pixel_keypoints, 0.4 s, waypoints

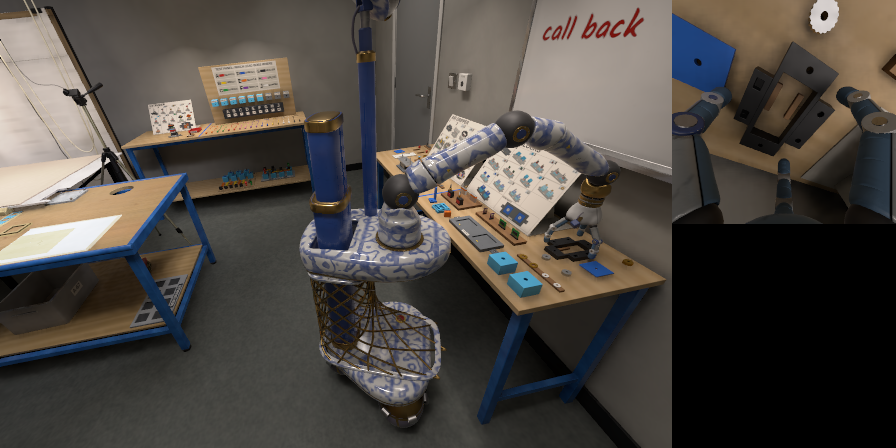R 804 61 968, 10 84 54, -15 -52 84, 128, tips 0 -72 147, 62 36 147, -63 36 147. Base. Camera 1392, -9 -84 -53

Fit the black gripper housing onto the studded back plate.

R744488510748549522718518497t500513500i486493500m513493500 B500500500
